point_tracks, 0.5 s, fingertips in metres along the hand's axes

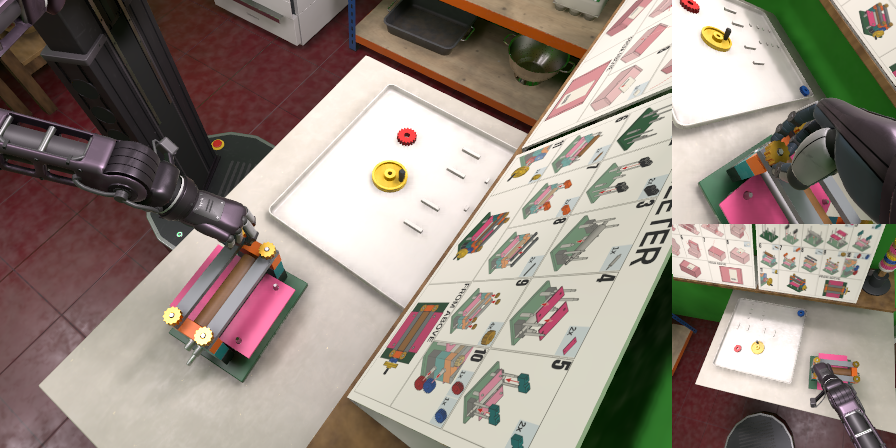R -161 15 755, 4 48 88, 99 11 -11, 14, tips 7 26 103, 23 54 105, 2 52 104, -8 34 50, -18 33 45. Base. Camera 802, -4 -48 -88
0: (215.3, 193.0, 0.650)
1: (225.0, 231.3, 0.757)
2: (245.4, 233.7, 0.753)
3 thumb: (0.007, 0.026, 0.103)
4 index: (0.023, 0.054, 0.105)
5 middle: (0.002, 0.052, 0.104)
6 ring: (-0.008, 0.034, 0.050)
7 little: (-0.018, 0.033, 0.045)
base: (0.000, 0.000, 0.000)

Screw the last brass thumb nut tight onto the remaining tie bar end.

0: (215.9, 192.0, 0.650)
1: (231.0, 228.9, 0.758)
2: (240.9, 234.3, 0.753)
3 thumb: (0.021, 0.054, 0.090)
4 index: (0.017, 0.036, 0.098)
5 middle: (0.005, 0.041, 0.099)
6 ring: (-0.008, 0.035, 0.047)
7 little: (-0.017, 0.034, 0.043)
